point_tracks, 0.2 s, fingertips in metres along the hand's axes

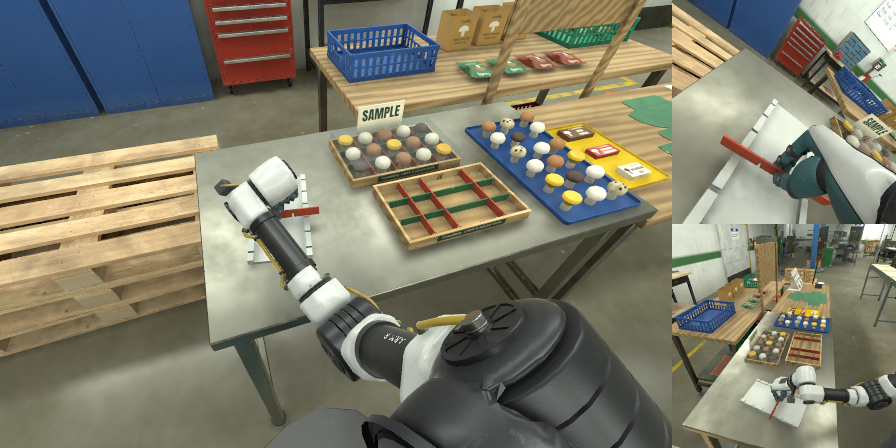R -145 -31 820, -2 65 76, -12 -75 65, 0, tips 15 38 125, 24 51 126, 7 52 125, -10 41 61, -21 40 55. Base. Head -43 46. Camera 1471, 2 -68 -73
0: (271.1, 174.0, 0.729)
1: (277.1, 213.7, 0.813)
2: (277.1, 207.9, 0.826)
3 thumb: (0.015, 0.038, 0.125)
4 index: (0.024, 0.051, 0.126)
5 middle: (0.007, 0.052, 0.125)
6 ring: (-0.010, 0.041, 0.061)
7 little: (-0.021, 0.040, 0.055)
base: (0.000, 0.000, 0.000)
head: (-0.751, 0.800)

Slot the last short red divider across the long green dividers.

0: (270.2, 166.9, 0.716)
1: (276.4, 208.3, 0.800)
2: (276.3, 202.5, 0.813)
3 thumb: (0.015, 0.045, 0.123)
4 index: (0.023, 0.049, 0.125)
5 middle: (0.007, 0.051, 0.124)
7 little: (-0.021, 0.040, 0.056)
head: (-0.748, 0.800)
